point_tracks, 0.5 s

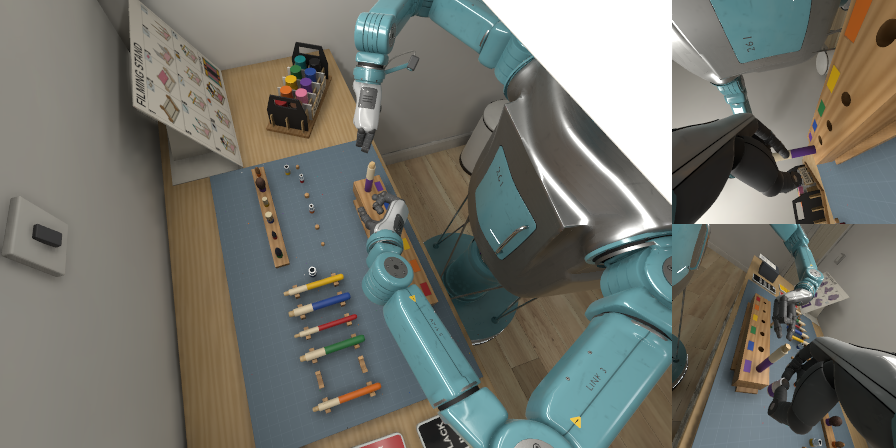R 70 -188 738, -1 45 89, -20 88 -44, 4, tips 18 33 106, 18 60 108, 7 44 65. L 75 -42 694, -48 -37 80, -74 67 -13, 14, tips 15 -26 125, 15 -68 126, 7 -44 69. Base. Camera 717, 0 -45 -89
0: (370.1, 102.4, 0.631)
1: (365.6, 138.9, 0.743)
2: (363.9, 146.8, 0.733)
3: (0.018, 0.033, 0.106)
4: (0.018, 0.060, 0.108)
5: (0.007, 0.044, 0.065)
10: (404.5, 224.4, 0.598)
11: (363.3, 209.0, 0.692)
12: (374.6, 198.7, 0.696)
13: (0.015, -0.026, 0.125)
14: (0.015, -0.068, 0.126)
15: (0.007, -0.044, 0.069)
base: (0.000, 0.000, 0.000)

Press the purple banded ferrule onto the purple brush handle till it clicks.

0: (376.2, 103.9, 0.576)
1: (371.8, 144.4, 0.687)
2: (367.0, 150.5, 0.679)
3: (0.018, 0.034, 0.105)
4: (0.018, 0.055, 0.106)
10: (371.5, 237.3, 0.534)
11: (343.7, 243.9, 0.646)
12: (349.5, 228.0, 0.651)
15: (0.007, -0.044, 0.073)
